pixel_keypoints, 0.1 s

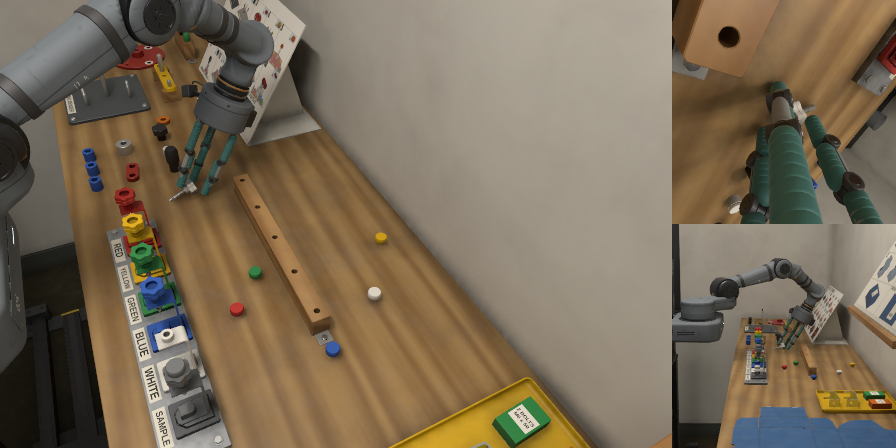R -293 -88 1016, -45 81 38, 23 52 -82, 42. Base. Camera 672, 4 -73 -69

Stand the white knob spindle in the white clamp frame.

R379359500358432484358439516
